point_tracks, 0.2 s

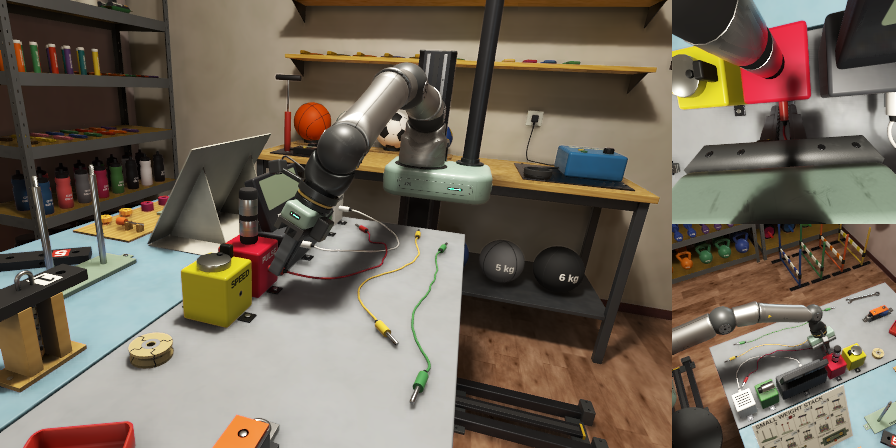R -96 71 714, -47 85 24, 29 -11 95, 12. Base. Camera 347, 5 -95 -32
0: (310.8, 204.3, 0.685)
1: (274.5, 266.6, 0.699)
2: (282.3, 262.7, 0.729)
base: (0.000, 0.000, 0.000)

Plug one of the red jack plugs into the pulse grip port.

0: (310.7, 204.4, 0.685)
1: (275.6, 265.7, 0.705)
2: (280.6, 263.2, 0.724)
